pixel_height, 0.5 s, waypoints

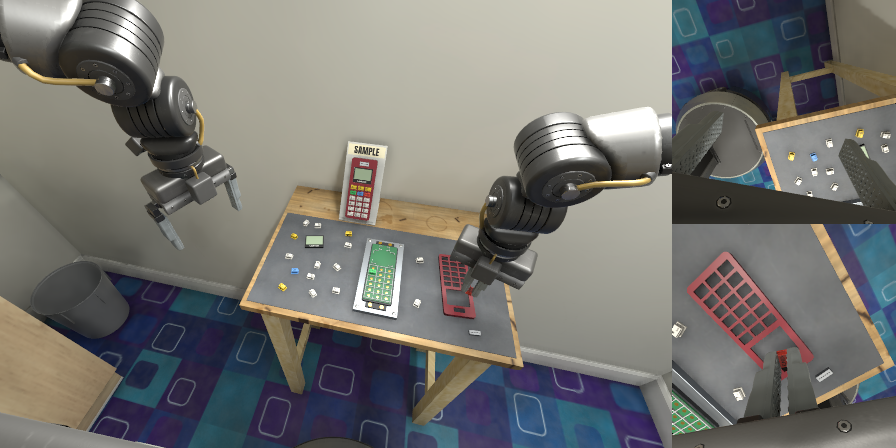R 249 488 294, 0 100 0, 83 0 -56, 8. L -224 389 365, 0 100 0, 64 0 77, 110. Base. Camera 541, 0 73 68, 100 0 0

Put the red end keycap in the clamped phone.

R409270054500605499497 L207220152 B500500500
